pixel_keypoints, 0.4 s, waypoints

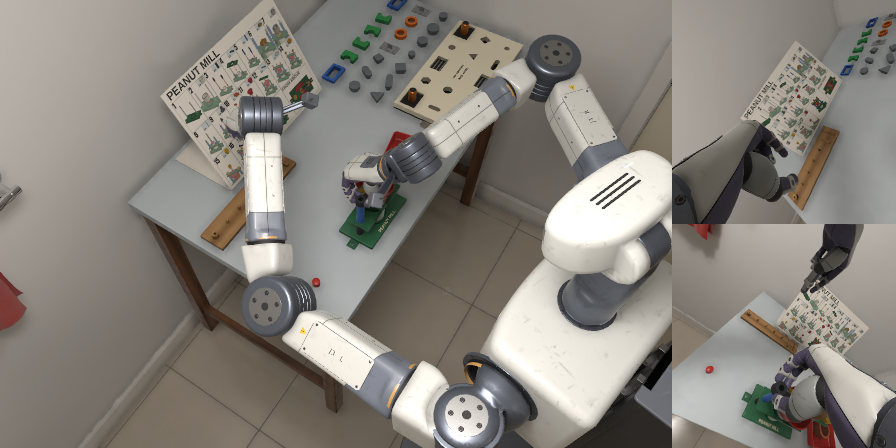R 52 -53 1254, 2 53 85, -82 -48 32, 13, tips 15 32 124, 23 61 125, 6 60 125, -10 43 56, -22 42 51. L -158 -165 1244, 2 53 85, 44 76 -48, 15, tips 15 -25 125, 15 -68 125, 6 -43 74, -10 -40 66, -21 -40 59. Base. Camera 1268, -2 -53 -85

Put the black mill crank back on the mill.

R540348525543407525534401521t501511497i499494498m500495498r500500500l501499500 L415320500427390499419369501t500500500i499500500m500500500r500500500l500500500 B500500500
